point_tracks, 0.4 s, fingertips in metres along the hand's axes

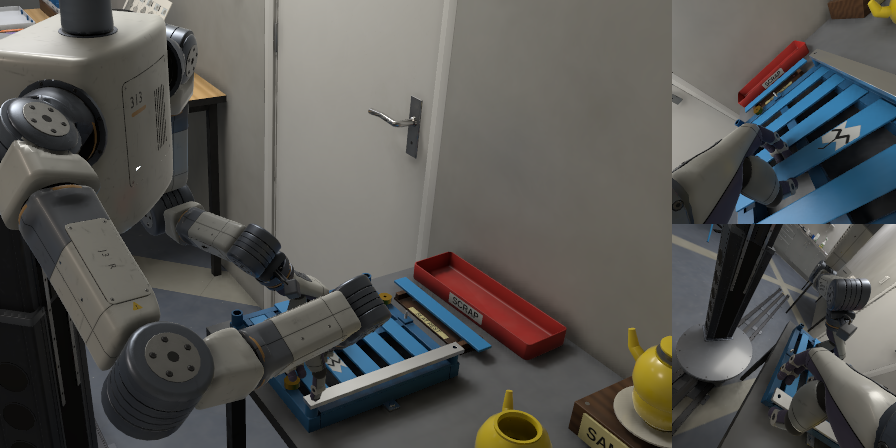R -47 246 1203, -4 88 46, -53 -41 74, 40, tips 15 19 124, 24 74 126, 6 75 126, -10 40 66, -22 39 60. L -52 200 1444, -5 88 47, -85 21 -49, 26, tips 15 -27 125, 24 -68 125, 7 -68 125, -10 -42 56, -22 -41 51. Base. Camera 1663, 5 -88 -47
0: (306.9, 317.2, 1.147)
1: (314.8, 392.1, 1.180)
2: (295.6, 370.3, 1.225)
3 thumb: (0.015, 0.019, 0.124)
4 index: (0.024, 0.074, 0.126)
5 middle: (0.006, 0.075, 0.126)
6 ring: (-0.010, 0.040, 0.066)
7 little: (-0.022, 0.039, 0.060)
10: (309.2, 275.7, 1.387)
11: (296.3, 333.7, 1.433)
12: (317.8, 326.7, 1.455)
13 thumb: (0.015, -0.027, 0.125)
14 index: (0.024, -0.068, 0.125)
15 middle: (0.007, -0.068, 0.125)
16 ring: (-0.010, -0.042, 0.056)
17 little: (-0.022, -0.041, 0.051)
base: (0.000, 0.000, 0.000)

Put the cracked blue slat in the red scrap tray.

0: (306.9, 317.1, 1.147)
1: (314.9, 392.1, 1.180)
2: (295.6, 370.2, 1.225)
3 thumb: (0.015, 0.019, 0.125)
4 index: (0.023, 0.074, 0.126)
5 middle: (0.006, 0.074, 0.126)
7 little: (-0.021, 0.039, 0.059)
10: (303.6, 261.8, 1.395)
11: (294.4, 318.9, 1.444)
12: (309.1, 314.3, 1.459)
13 thumb: (0.017, -0.050, 0.117)
14 index: (0.023, -0.058, 0.122)
15 middle: (0.006, -0.056, 0.121)
17 little: (-0.021, -0.041, 0.051)
